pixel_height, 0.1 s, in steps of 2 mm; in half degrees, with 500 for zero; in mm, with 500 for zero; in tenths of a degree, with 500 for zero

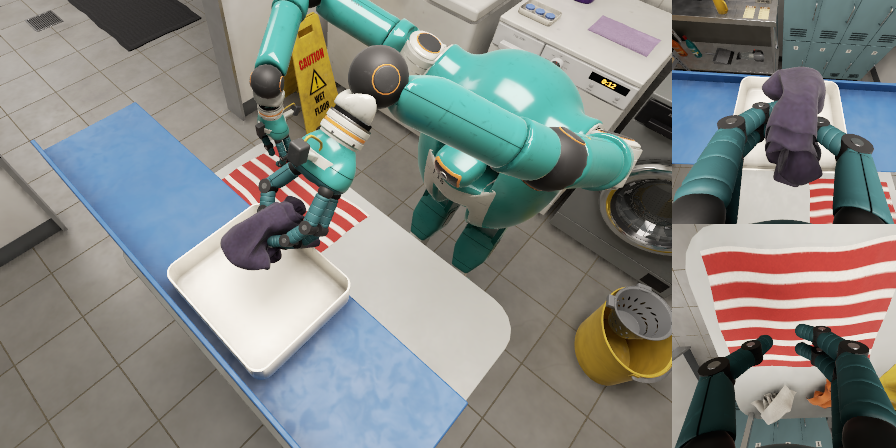R -137 836 766, 0 100 0, 71 0 -71, 24, tips 0 -21 145, 12 20 147, -12 20 147. L -65 476 296, -53 65 -54, -72 0 70, 16, tips 0 25 145, 12 -6 147, -12 -11 146. Base. Camera 1809, 2 83 55, 100 -2 0

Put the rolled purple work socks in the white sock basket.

R276155486500500500501t500500500i500500500m500500500 L275237665500500500486t500491497i500508497m500506498 B500500500
